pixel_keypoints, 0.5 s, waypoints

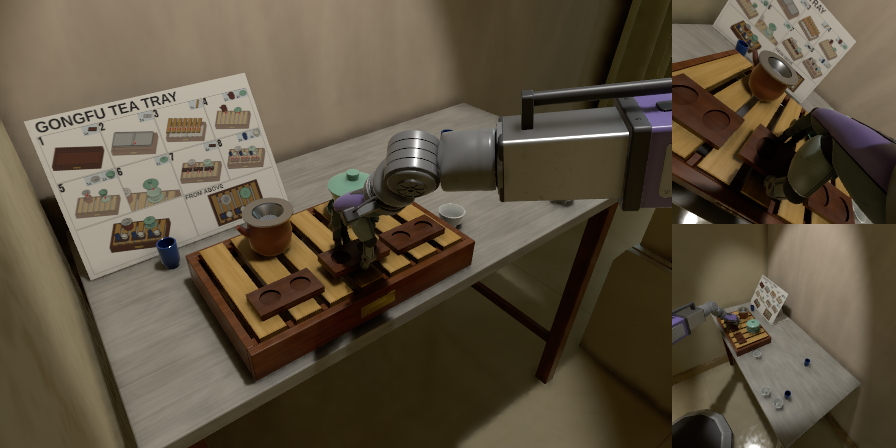R 27 42 765, 3 82 58, -55 -47 69, 49, tips 15 14 122, 24 78 123, 6 78 123, -7 29 65, -17 31 57. Base. Camera 575, -3 -82 -58

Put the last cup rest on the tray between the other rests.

R515457511525561518506536503t500515497i499492499m499492498r500500500l500500501 B500500500
